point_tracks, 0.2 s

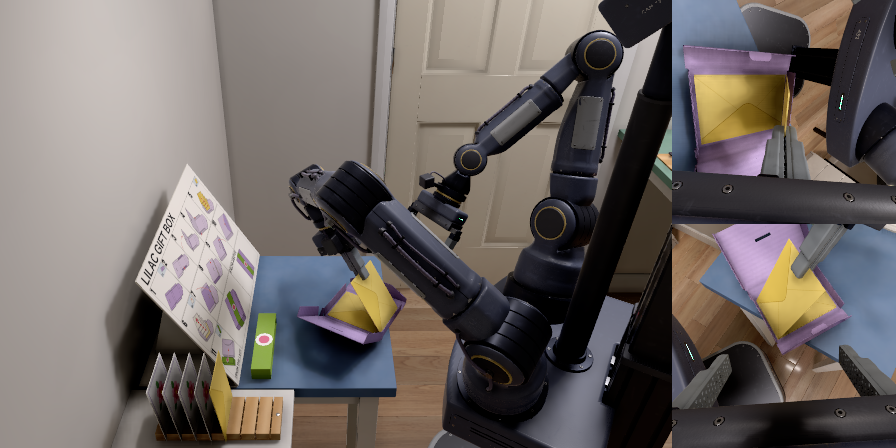R 180 56 1243, -47 86 19, -59 -46 67, 110. L 55 107 1219, 49 84 23, 72 -25 -65, 0. Base. Camera 880, 1 -83 -56
0: (444.4, 201.0, 1.220)
1: (437.9, 263.8, 1.199)
2: (397.3, 234.7, 1.286)
10: (333.4, 226.0, 1.192)
11: (364.3, 272.0, 1.212)
12: (357.3, 273.7, 1.226)
base: (0.000, 0.000, 0.000)

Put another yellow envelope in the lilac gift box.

0: (444.3, 201.1, 1.220)
1: (437.8, 263.8, 1.199)
2: (397.3, 234.7, 1.286)
10: (333.4, 227.5, 1.193)
11: (367.5, 272.6, 1.208)
12: (354.2, 275.9, 1.233)
